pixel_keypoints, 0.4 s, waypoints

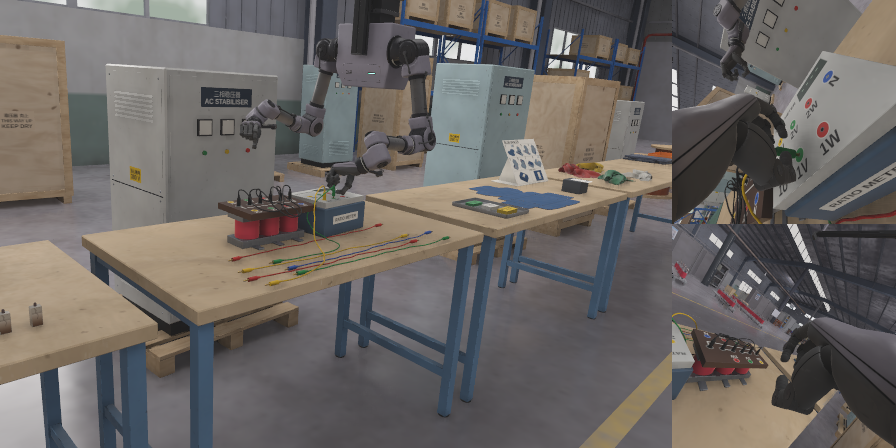R -327 -311 2124, -1 93 -38, 1 -38 -93, 10, tips 16 29 109, 22 64 109, 5 44 74, -11 40 66, -27 37 59. L -12 -120 2002, -52 85 5, 71 46 -52, 10, tips 15 -29 108, 22 -64 110, 5 -45 75, -11 -40 66, -27 -37 59. Base. Camera 552, 7 -96 -26

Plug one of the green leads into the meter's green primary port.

R419343500418384497417380502t500501500i500499500m500500500r500500500l500500501 L515414506497452499494448497t500499500i500500500m500502498r500500500l500500500 B501500500
